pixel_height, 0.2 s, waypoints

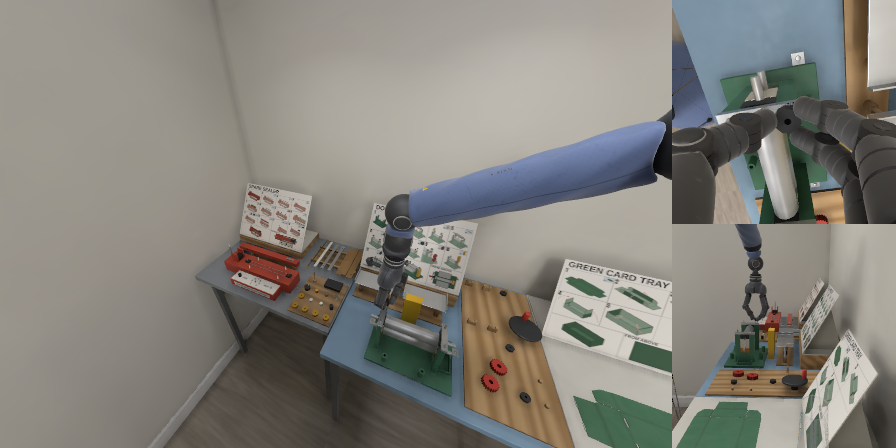R 167 640 482, -1 100 -1, 60 1 80, 12, tips 0 -18 176, 15 17 177, -15 17 178. Base. Camera 828, 0 56 83, 100 0 0

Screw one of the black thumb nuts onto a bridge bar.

R385301182500500500488t500510496i500493498m500494498 B500500500
